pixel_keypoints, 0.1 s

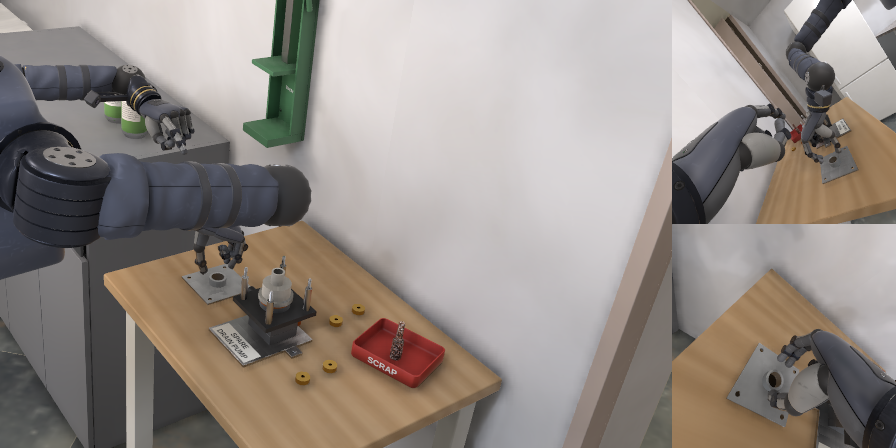R -234 78 1639, -12 86 50, 79 -22 58, 42, tips 15 18 124, 24 76 125, 7 76 125, -10 40 66, -21 39 59. L -322 -134 1674, 34 94 1, -59 21 78, 0, tips 32 -78 95, 29 -109 121, 6 -40 64, -10 -38 59, -22 -37 55. Camera 958, 12 -86 -50

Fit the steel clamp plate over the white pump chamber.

R384482501368567502393556500t500500500i500500500m500500500r500500500l500500500 L320315500t500499499i500499501m500500500r500500500l500500500
